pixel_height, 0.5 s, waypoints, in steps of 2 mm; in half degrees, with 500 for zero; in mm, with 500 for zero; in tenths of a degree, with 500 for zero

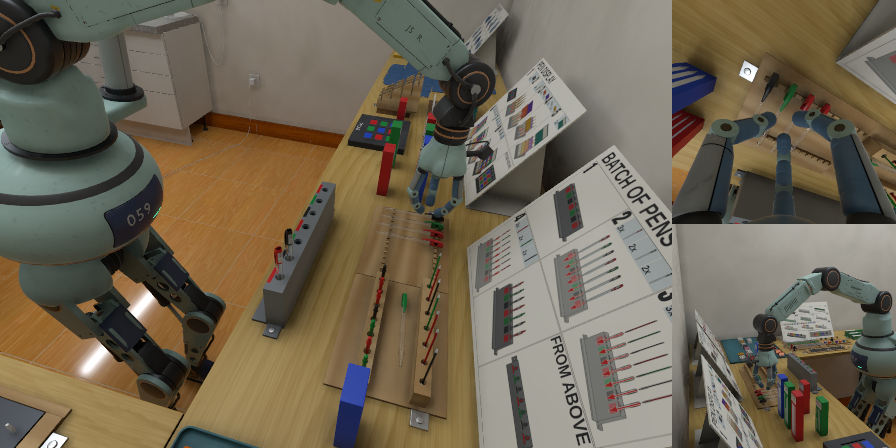R 221 419 599, 0 100 0, -25 0 -97, 23, tips 0 -19 147, 17 10 147, -17 10 147. Base. Camera 1270, 4 62 78, 100 -6 0

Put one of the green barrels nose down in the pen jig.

R424222403500500500499t500499500i500500500m499500500
